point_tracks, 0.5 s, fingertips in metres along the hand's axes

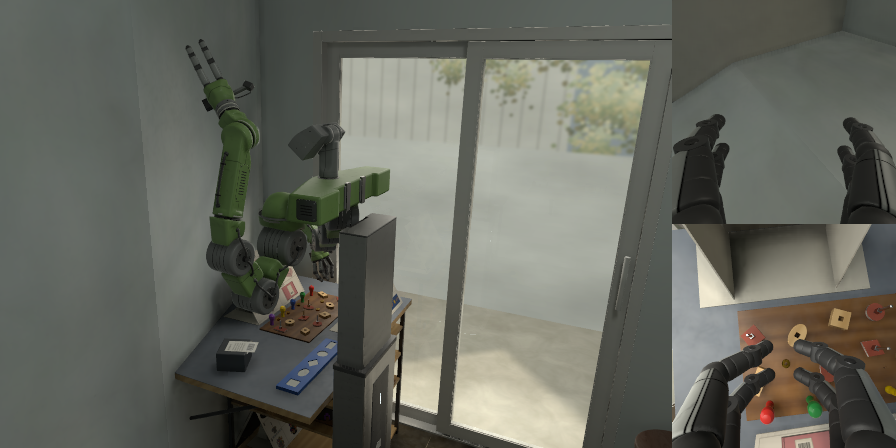R -46 256 2525, 30 95 6, -53 22 -82, 22, tips 18 -19 147, 18 19 147, -18 19 147, -18 -19 147. L -352 -427 1422, -44 -82 36, 10 35 93, 126, tips 18 74 147, 18 -74 147, -18 -74 147, -18 74 147. Base. Camera 1099, 2 -96 -28
0: (317.9, 252.6, 2.519)
1: (327.9, 275.0, 2.543)
2: (323.1, 277.6, 2.508)
3 thumb: (0.018, -0.019, 0.147)
4 index: (0.018, 0.019, 0.147)
5 middle: (-0.018, 0.019, 0.147)
6 ring: (-0.018, -0.019, 0.147)
10: (220.6, 97.5, 1.378)
11: (213.1, 81.2, 1.489)
12: (195.2, 46.8, 1.354)
13 thumb: (0.018, 0.074, 0.147)
14 index: (0.018, -0.074, 0.147)
15 middle: (-0.018, -0.074, 0.147)
16 ring: (-0.018, 0.074, 0.147)
base: (0.000, 0.000, 0.000)

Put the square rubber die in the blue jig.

0: (330.8, 260.9, 2.534)
1: (339.8, 280.5, 2.587)
2: (340.2, 284.0, 2.547)
3 thumb: (0.018, -0.018, 0.146)
10: (220.5, 97.5, 1.378)
11: (213.0, 81.2, 1.490)
12: (195.0, 46.9, 1.354)
